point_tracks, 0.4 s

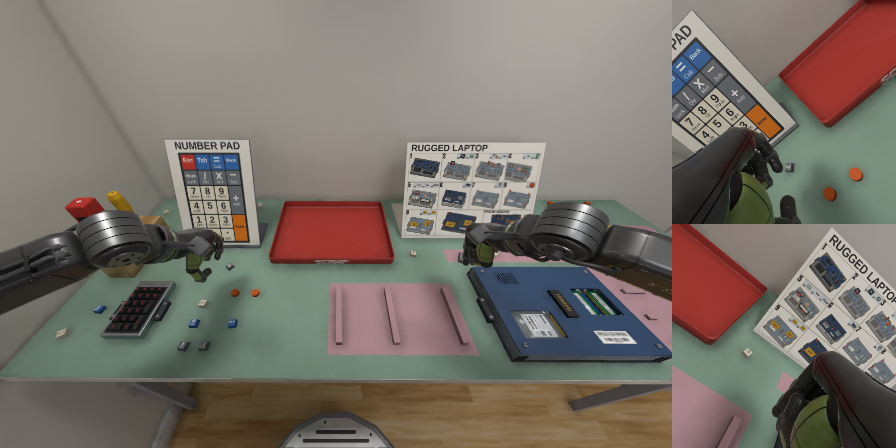R 303 86 516, 0 75 67, 1 -67 75, 0, tips 21 44 80, 17 46 124, 6 43 75, -10 41 66, -23 39 59. L -283 100 519, 0 75 66, -8 66 -75, 15, tips 17 -26 107, 17 -68 107, 6 -43 74, -10 -40 66, -21 -39 60. Base. Head 0 42. Camera 1319, 0 -74 -67
0: (490.6, 221.0, 0.437)
1: (468.2, 263.6, 0.509)
2: (464.5, 256.8, 0.524)
3: (0.021, 0.044, 0.080)
4: (0.017, 0.046, 0.124)
5: (0.006, 0.043, 0.075)
6: (-0.010, 0.041, 0.066)
7: (-0.023, 0.039, 0.059)
10: (191.0, 227.8, 0.439)
11: (209.0, 272.3, 0.505)
12: (216.5, 260.1, 0.532)
13: (0.017, -0.026, 0.107)
14: (0.017, -0.068, 0.107)
15: (0.006, -0.043, 0.074)
16: (-0.010, -0.040, 0.066)
17: (-0.021, -0.039, 0.060)
base: (0.000, 0.000, 0.000)
head: (0.000, 0.734)

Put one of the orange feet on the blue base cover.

0: (490.6, 221.0, 0.436)
1: (468.2, 263.7, 0.508)
2: (464.5, 256.8, 0.523)
3: (0.021, 0.044, 0.081)
4: (0.017, 0.048, 0.125)
5: (0.006, 0.044, 0.075)
6: (-0.010, 0.040, 0.067)
7: (-0.022, 0.038, 0.060)
10: (208.3, 251.9, 0.487)
11: (221.2, 289.6, 0.553)
12: (230.4, 278.1, 0.578)
13: (0.017, -0.025, 0.107)
14: (0.017, -0.068, 0.108)
17: (-0.021, -0.039, 0.059)
